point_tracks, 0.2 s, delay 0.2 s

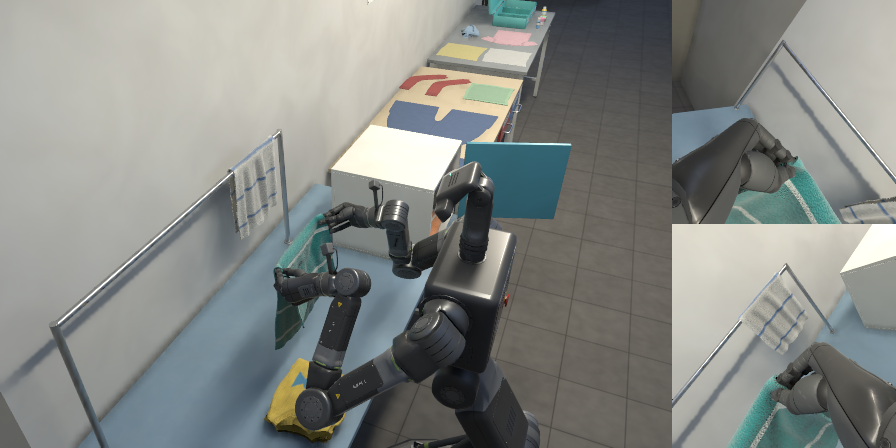R -38 -8 1696, -93 36 0, -16 -40 90, 0, tips 17 39 125, 22 51 126, 6 52 126, -13 47 122, -28 50 109. L -142 129 1503, -47 -25 85, 82 -48 31, 0, tips 16 -39 125, 22 -51 126, 4 -47 126, -13 -47 122, -28 -49 110. Base. Camera 1439, -2 -82 -58
0: (360.3, 205.6, 1.697)
1: (322.6, 221.5, 1.687)
2: (321.7, 218.8, 1.705)
3: (0.017, 0.039, 0.125)
4: (0.022, 0.051, 0.126)
5: (0.006, 0.052, 0.126)
6: (-0.013, 0.047, 0.122)
7: (-0.028, 0.050, 0.109)
10: (299.9, 288.6, 1.401)
11: (283.9, 270.8, 1.506)
12: (277.4, 274.6, 1.499)
13: (0.016, -0.039, 0.125)
14: (0.022, -0.051, 0.126)
15: (0.004, -0.047, 0.126)
16: (-0.013, -0.047, 0.122)
17: (-0.028, -0.049, 0.110)
base: (0.000, 0.000, 0.000)

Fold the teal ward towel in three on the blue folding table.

0: (358.9, 206.0, 1.696)
1: (321.3, 222.0, 1.687)
2: (320.3, 219.3, 1.705)
3: (0.022, 0.086, 0.096)
4: (0.018, 0.023, 0.111)
5: (0.005, 0.037, 0.118)
6: (-0.013, 0.048, 0.122)
7: (-0.028, 0.049, 0.109)
10: (298.2, 289.5, 1.400)
11: (282.3, 271.6, 1.505)
12: (275.7, 275.5, 1.499)
13: (0.022, -0.084, 0.097)
14: (0.017, -0.023, 0.111)
15: (0.006, -0.034, 0.117)
16: (-0.013, -0.046, 0.122)
17: (-0.027, -0.049, 0.110)
base: (-0.018, -0.009, -0.011)
